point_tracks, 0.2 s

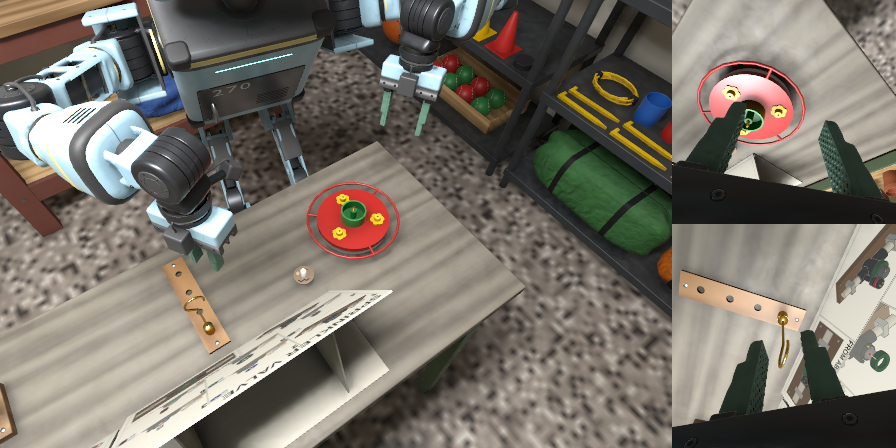R -204 54 712, -3 60 80, 92 33 -21, 29. L 132 -201 902, -11 74 66, 92 33 -21, 62. Base. Camera 833, 1 -56 -83
0: (188.1, 209.9, 0.615)
1: (192.5, 251.8, 0.717)
2: (219.0, 262.4, 0.706)
10: (414.5, 64.4, 0.823)
11: (420.4, 128.4, 0.894)
12: (381.5, 117.0, 0.911)
base: (0.000, 0.000, 0.000)

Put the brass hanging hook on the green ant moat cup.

0: (178.2, 222.0, 0.609)
1: (186.1, 259.6, 0.713)
2: (209.9, 274.1, 0.699)
10: (422.5, 54.5, 0.824)
11: (427.7, 119.0, 0.897)
12: (388.7, 107.6, 0.913)
